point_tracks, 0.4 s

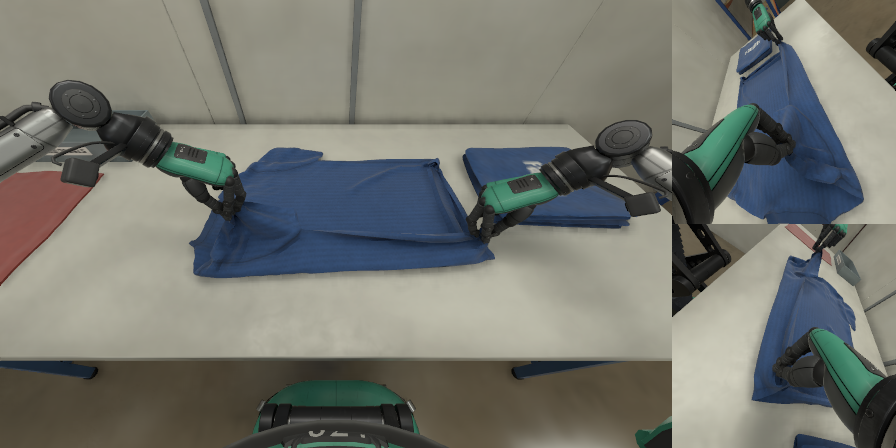R 300 23 478, -1 69 73, -99 -10 8, 0, tips 14 44 125, 23 45 124, 6 55 126, -10 43 56, -22 42 51. L -201 -23 444, 1 64 77, -98 16 -12, 0, tips 15 -42 125, 23 -45 124, 7 -50 126, -10 -43 56, -22 -41 51. Base. Head 0 43. Camera 1261, 0 -62 -79
0: (517.6, 186.6, 0.391)
1: (489.1, 234.8, 0.477)
2: (478.8, 233.7, 0.479)
3: (0.014, 0.044, 0.125)
4: (0.023, 0.045, 0.124)
5: (0.006, 0.055, 0.126)
6: (-0.010, 0.043, 0.056)
7: (-0.022, 0.042, 0.051)
10: (198.4, 155.6, 0.352)
11: (221.9, 211.8, 0.442)
12: (233.0, 210.1, 0.445)
13: (0.015, -0.042, 0.125)
14: (0.023, -0.045, 0.124)
15: (0.007, -0.050, 0.126)
16: (-0.010, -0.043, 0.056)
17: (-0.022, -0.041, 0.051)
base: (0.000, 0.000, 0.000)
head: (0.001, 0.752)

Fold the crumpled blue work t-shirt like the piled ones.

0: (510.5, 180.9, 0.411)
1: (485.9, 231.5, 0.490)
2: (475.8, 230.4, 0.492)
3: (0.022, 0.086, 0.097)
4: (0.016, 0.028, 0.114)
5: (0.004, 0.031, 0.111)
10: (212.1, 147.6, 0.390)
11: (231.1, 202.4, 0.477)
12: (241.3, 200.6, 0.480)
13: (0.022, -0.084, 0.097)
14: (0.016, -0.027, 0.113)
15: (0.003, -0.026, 0.111)
16: (-0.011, -0.042, 0.057)
17: (-0.021, -0.041, 0.051)
head: (-0.001, 0.751)
